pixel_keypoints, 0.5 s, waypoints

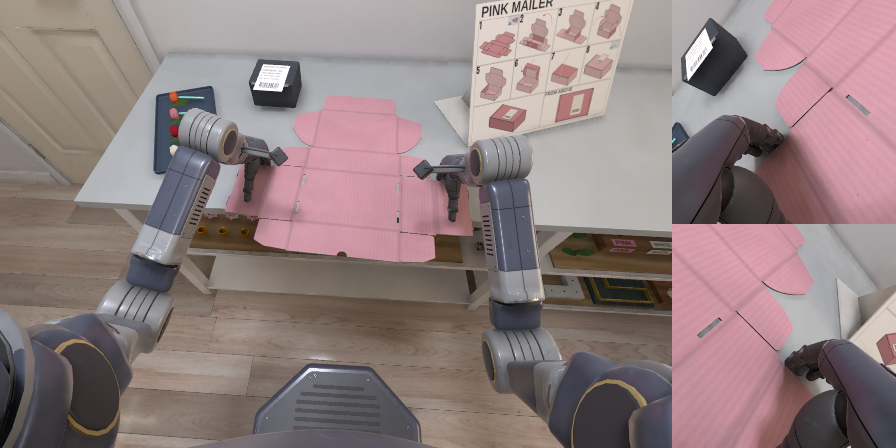R 247 -64 686, 10 59 80, 2 -81 59, 96, tips 15 -12 123, 21 106 124, 3 106 125, -13 107 122, -28 104 102. L -183 -107 712, -12 57 82, -21 79 -58, 96, tips 15 12 123, 22 -105 124, 4 -105 126, -13 -107 122, -28 -104 102. Base. Camera 564, 0 -53 -85

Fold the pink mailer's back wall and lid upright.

R618378439610471466597412450t500510502i500494502m501491500r500490500l500494503 L402337476409429480424389468t500485501i499513501m500515499r500516500l501510505 B500500500
